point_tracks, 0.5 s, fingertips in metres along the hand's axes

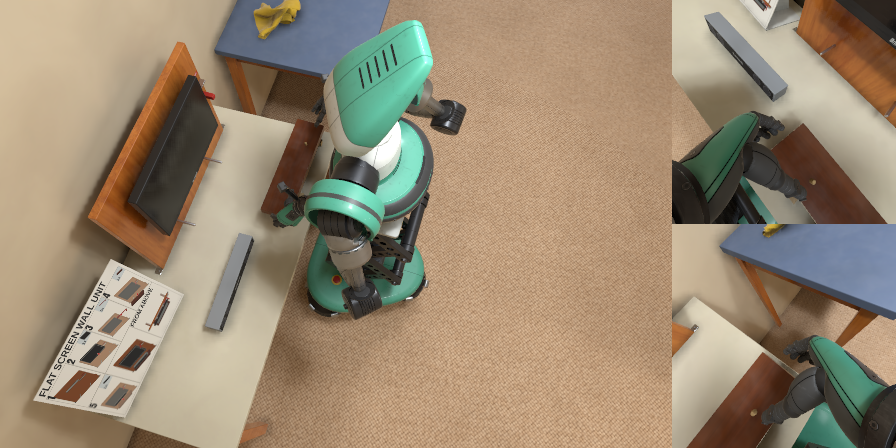R -74 -401 1729, -58 65 49, -10 -65 75, 94, tips 15 -7 124, 21 102 125, 4 101 125, -13 102 121, -28 101 104. L -184 -68 1601, -21 -38 90, 60 -78 -19, 94, tips 15 8 124, 21 -102 125, 4 -101 125, -13 -102 122, -27 -98 106. Base. Camera 2302, -2 -36 -93
0: (333.8, 90.5, 1.671)
1: (316.3, 123.3, 1.687)
2: (314.3, 108.7, 1.772)
3 thumb: (0.015, -0.007, 0.124)
4 index: (0.021, 0.102, 0.125)
5 middle: (0.004, 0.101, 0.125)
6 ring: (-0.013, 0.102, 0.121)
7 little: (-0.028, 0.101, 0.104)
10: (285.8, 216.3, 1.493)
11: (291.5, 190.5, 1.590)
12: (272.5, 216.3, 1.612)
13 thumb: (0.015, 0.008, 0.124)
14 index: (0.021, -0.102, 0.125)
15 middle: (0.004, -0.101, 0.125)
16 ring: (-0.013, -0.102, 0.122)
17 little: (-0.027, -0.098, 0.106)
base: (0.000, 0.000, 0.000)

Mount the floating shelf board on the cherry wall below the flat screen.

0: (329.4, 102.4, 1.698)
1: (312.3, 134.6, 1.714)
2: (310.2, 119.5, 1.799)
7 little: (-0.028, 0.101, 0.105)
10: (284.9, 215.4, 1.535)
11: (290.3, 190.4, 1.632)
12: (271.7, 215.4, 1.654)
13 thumb: (0.016, 0.008, 0.125)
14 index: (0.021, -0.101, 0.125)
16 ring: (-0.013, -0.103, 0.122)
17 little: (-0.028, -0.101, 0.104)
